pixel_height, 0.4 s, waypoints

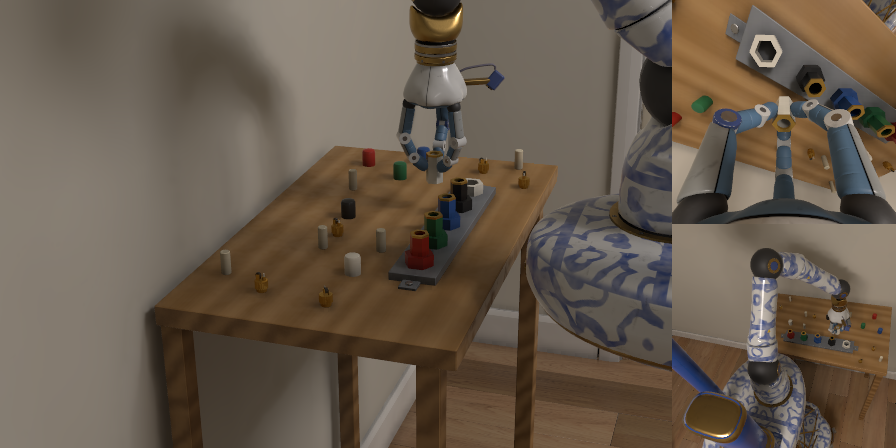R 127 548 1554, -1 100 1, -34 0 -94, 16, tips 0 -16 146, 14 8 146, -13 8 147. Base. Camera 625, -1 38 92, 100 3 0

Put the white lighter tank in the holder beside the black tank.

R468154073500501499485t500515492i479488487m522488486 B500500500
